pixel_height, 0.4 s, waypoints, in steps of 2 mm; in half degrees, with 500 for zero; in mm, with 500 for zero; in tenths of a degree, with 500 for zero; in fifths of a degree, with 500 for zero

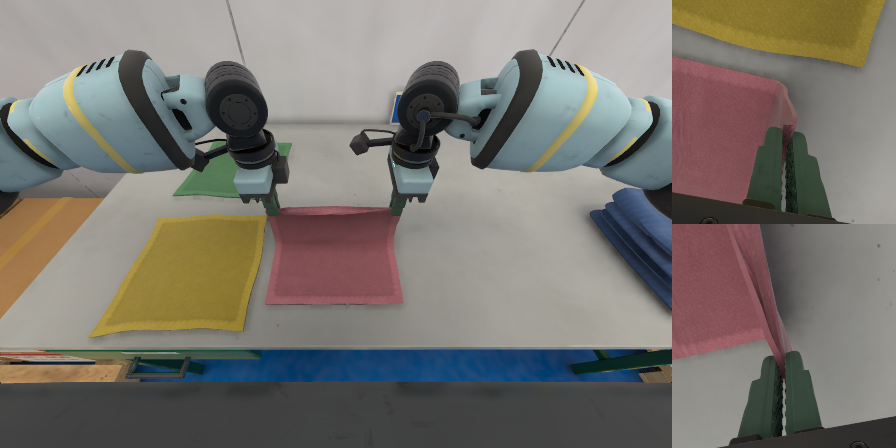R 120 342 309, 0 100 1, 1 -1 100, 5. L -125 341 307, 1 100 1, -1 -1 100, 5. Base. Head 0 52. Camera 1265, 0 79 62, 100 0 0

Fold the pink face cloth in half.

R393205456500500500495 L275205456500500500498 B500500500
